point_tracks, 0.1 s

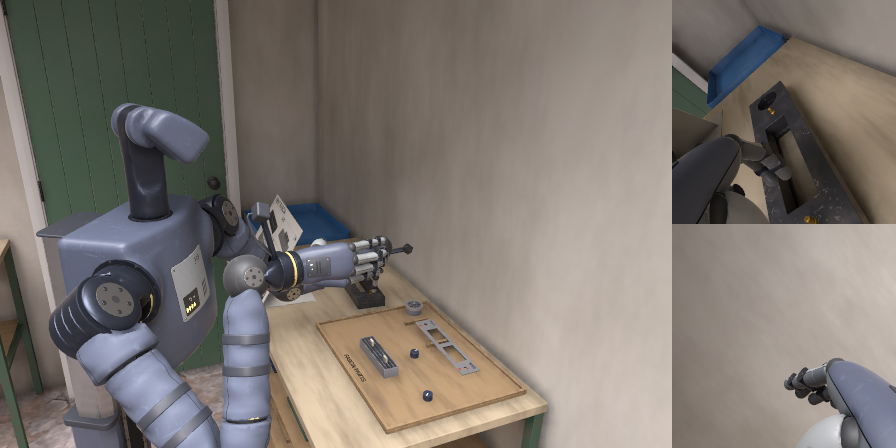R 28 36 948, 37 -19 91, 93 2 -37, 96, tips 15 -12 123, 21 106 124, 4 106 125, -13 107 122, -28 104 102. L 114 200 1745, -3 90 44, 27 43 -86, 66, tips 15 -7 125, 23 -86 125, 6 -90 125, -10 -40 65, -21 -39 59. Base. Camera 871, 0 -94 -35
0: (324.8, 259.0, 0.839)
1: (321.2, 241.4, 0.970)
2: (380.7, 243.7, 0.926)
3: (0.015, -0.012, 0.123)
4: (0.021, 0.106, 0.124)
5: (0.004, 0.106, 0.125)
6: (-0.013, 0.107, 0.122)
7: (-0.028, 0.104, 0.102)
10: (371.0, 251.3, 1.692)
11: (373.0, 289.3, 1.708)
12: (364.6, 275.7, 1.782)
13: (0.015, -0.007, 0.125)
14: (0.023, -0.086, 0.125)
15: (0.006, -0.090, 0.125)
16: (-0.010, -0.040, 0.065)
17: (-0.021, -0.039, 0.059)
base: (0.000, 0.000, 0.000)

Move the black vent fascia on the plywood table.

10: (371.0, 251.2, 1.691)
11: (373.2, 289.6, 1.706)
12: (364.4, 275.3, 1.783)
13: (0.015, -0.004, 0.125)
14: (0.024, -0.089, 0.125)
15: (0.006, -0.088, 0.125)
16: (-0.010, -0.041, 0.066)
